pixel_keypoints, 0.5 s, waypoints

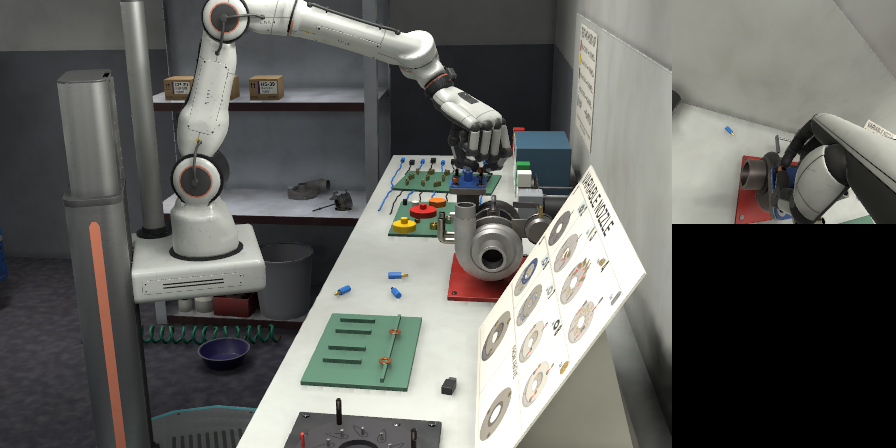R 312 -109 1771, 8 96 26, 79 10 -61, 0, tips 24 50 155, 26 80 157, 9 63 92, -14 59 82, -31 59 74. Base. Camera 1450, -3 -95 -30

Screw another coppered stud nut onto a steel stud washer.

R641343501638425502648426499t501505498i501495498m500500500r500500500l501500500
